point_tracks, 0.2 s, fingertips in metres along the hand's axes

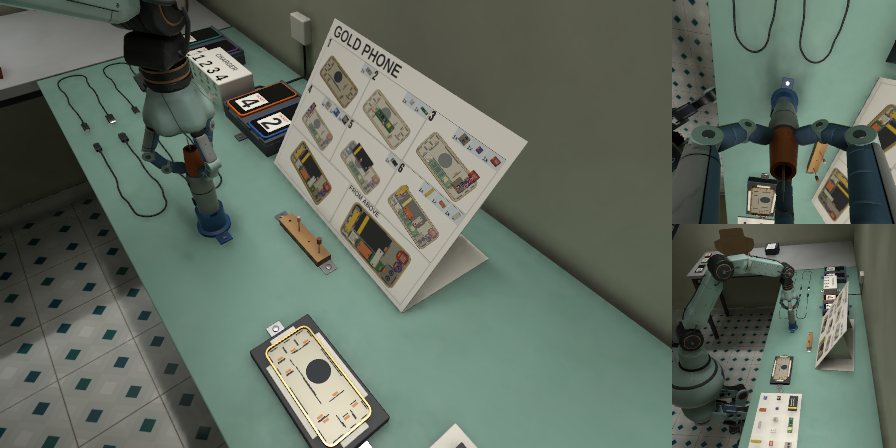R -220 -86 645, -1 67 74, 96 -20 20, 24, tips 0 -21 132, 17 10 132, -16 10 132. Base. Camera 561, 1 -66 -75
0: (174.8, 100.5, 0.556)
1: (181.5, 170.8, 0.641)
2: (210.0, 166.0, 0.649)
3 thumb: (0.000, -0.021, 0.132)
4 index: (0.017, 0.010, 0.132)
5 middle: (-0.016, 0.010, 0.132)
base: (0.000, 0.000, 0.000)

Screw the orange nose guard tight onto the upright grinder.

0: (174.4, 100.7, 0.556)
1: (186.7, 167.1, 0.647)
2: (203.7, 169.9, 0.643)
3 thumb: (0.000, -0.015, 0.129)
4 index: (0.010, 0.005, 0.127)
5 middle: (-0.008, 0.003, 0.126)
